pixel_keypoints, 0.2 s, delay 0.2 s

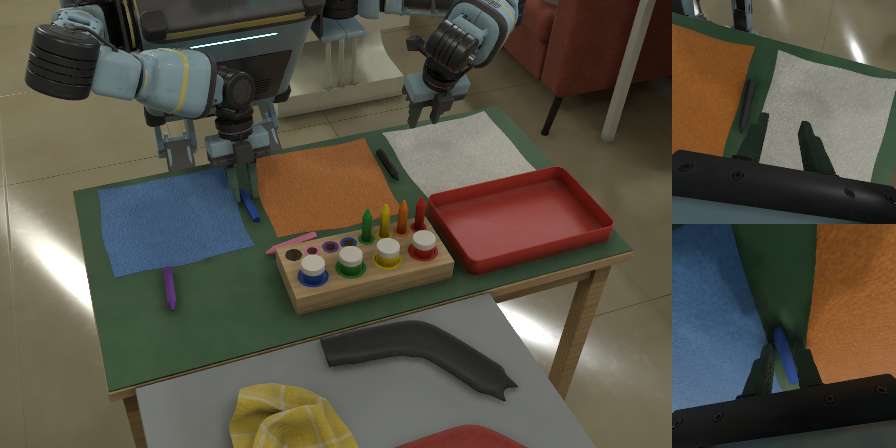R -174 -59 1496, 8 88 47, 92 -25 30, 24. L 171 -205 1528, -14 49 86, 94 -22 27, 37. Base. Camera 1731, 1 -75 -67

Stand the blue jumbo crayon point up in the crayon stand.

R400365500399455501419449499 B500500500
